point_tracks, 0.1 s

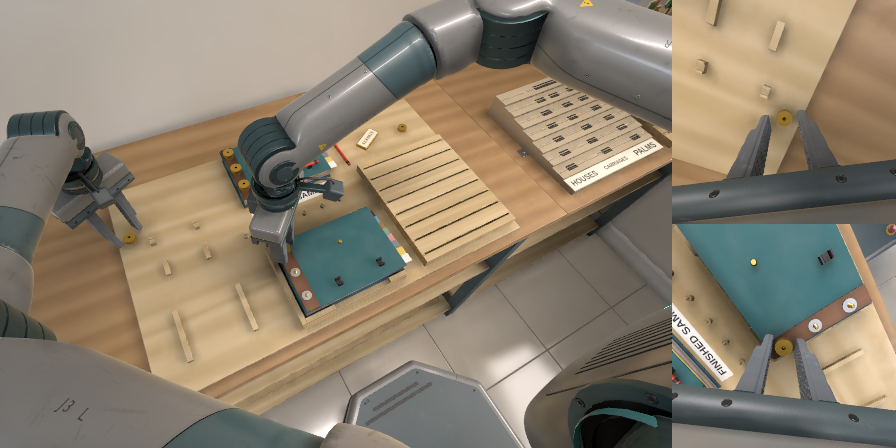R -98 45 695, -6 53 85, -23 82 -53, 31. L -420 17 735, -6 53 85, -53 70 -48, 38. Base. Camera 695, 6 -53 -84
0: (278.6, 211.6, 0.594)
1: (287.1, 235.7, 0.709)
2: (279.0, 258.8, 0.682)
10: (95.0, 195.7, 0.634)
11: (112.5, 241.9, 0.722)
12: (135.7, 221.2, 0.749)
base: (0.000, 0.000, 0.000)

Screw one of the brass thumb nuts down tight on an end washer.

0: (278.7, 211.5, 0.594)
1: (278.1, 236.2, 0.707)
2: (288.3, 257.9, 0.684)
10: (95.1, 195.7, 0.634)
11: (112.6, 241.9, 0.722)
12: (135.8, 221.2, 0.749)
